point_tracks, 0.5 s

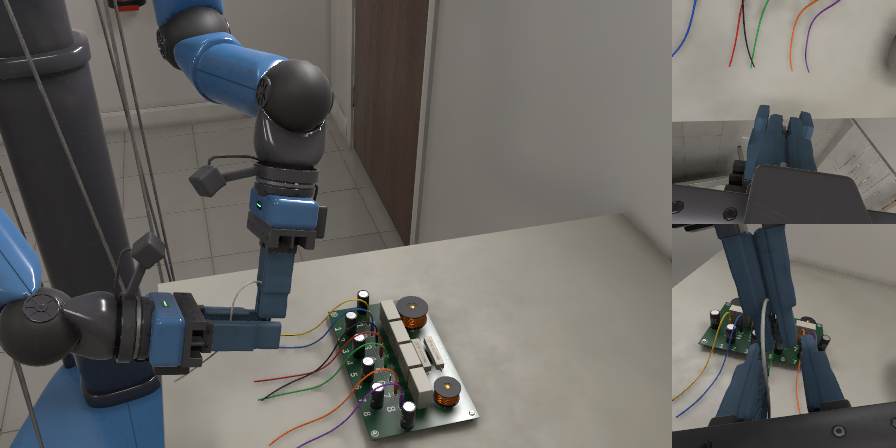R -78 114 742, 93 7 37, 35 20 -91, 30. L -70 87 740, -13 98 17, 35 20 -91, 5. Camera 1502, 0 -81 -59
0: (149.3, 326.5, 0.697)
1: (257.2, 320.0, 0.765)
2: (268.9, 335.8, 0.719)
10: (282.8, 194.3, 0.720)
11: (273.3, 307.1, 0.729)
12: (267.2, 300.0, 0.751)

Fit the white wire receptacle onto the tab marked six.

0: (137.5, 326.9, 0.694)
1: (247.0, 320.3, 0.761)
2: (258.2, 336.1, 0.715)
10: (297.4, 193.6, 0.725)
11: (287.2, 304.9, 0.736)
12: (282.0, 299.3, 0.754)
